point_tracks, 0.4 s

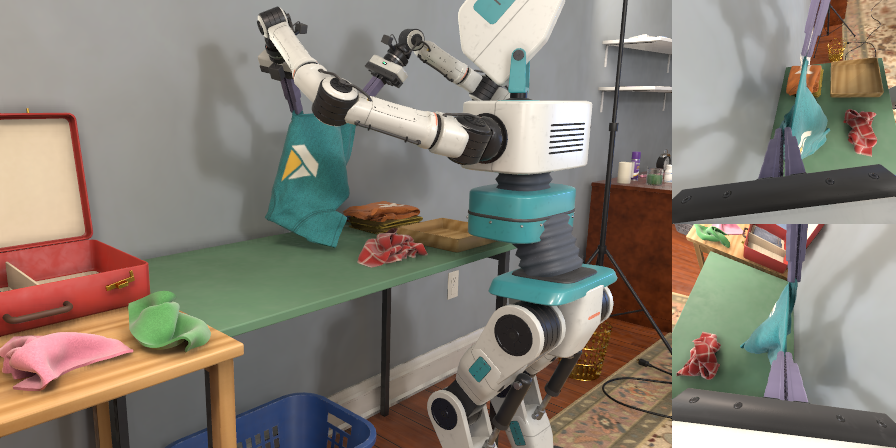R 59 -338 1726, -63 78 1, -57 -47 67, 2. L -109 -317 1600, 16 64 76, 85 30 -43, 4. Base. Camera 421, 0 -98 -20
0: (380.8, 75.7, 1.724)
1: (357.3, 109.0, 1.719)
2: (352.9, 106.5, 1.734)
10: (285.1, 69.9, 1.510)
11: (298.6, 107.6, 1.595)
12: (291.4, 105.6, 1.605)
base: (0.000, 0.000, 0.000)

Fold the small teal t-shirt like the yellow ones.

0: (382.3, 59.1, 1.697)
1: (355.4, 90.4, 1.690)
2: (351.5, 87.8, 1.704)
10: (286.1, 60.1, 1.493)
11: (300.8, 96.7, 1.583)
12: (294.5, 95.0, 1.592)
